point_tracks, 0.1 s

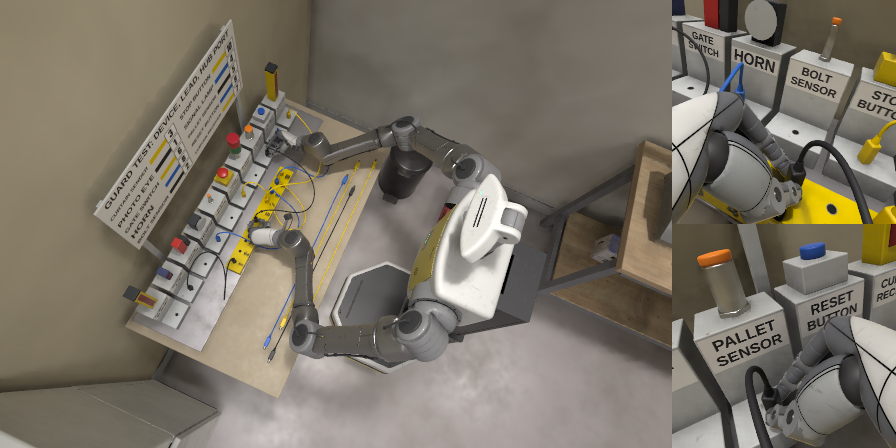R -269 -292 1685, -71 49 50, -44 -87 23, 2, tips 16 37 134, 18 61 136, 7 48 68, -11 47 60. L -303 -8 1584, -30 -42 86, 95 -23 22, 2, tips 16 -37 134, 17 -61 136, 7 -49 68, -11 -47 60. Base. Camera 1580, 10 -33 -94
0: (287.9, 132.8, 1.626)
1: (269.4, 152.9, 1.683)
2: (267.2, 148.4, 1.688)
3: (0.016, 0.037, 0.134)
4: (0.018, 0.061, 0.136)
5: (0.007, 0.048, 0.068)
6: (-0.011, 0.047, 0.060)
10: (259.6, 234.7, 1.481)
11: (258.0, 220.1, 1.587)
12: (252.3, 221.4, 1.582)
13: (0.016, -0.037, 0.134)
14: (0.017, -0.061, 0.136)
15: (0.007, -0.049, 0.068)
16: (-0.011, -0.047, 0.060)
base: (0.000, 0.000, 0.000)

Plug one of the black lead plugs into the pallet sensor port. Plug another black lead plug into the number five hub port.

0: (287.7, 133.9, 1.632)
1: (269.3, 153.8, 1.690)
2: (267.4, 149.7, 1.695)
3: (0.020, 0.071, 0.119)
4: (0.024, 0.026, 0.118)
5: (0.007, 0.048, 0.067)
10: (259.7, 235.0, 1.489)
11: (258.0, 220.8, 1.595)
12: (252.8, 222.0, 1.591)
13: (0.020, -0.069, 0.119)
14: (0.025, -0.027, 0.118)
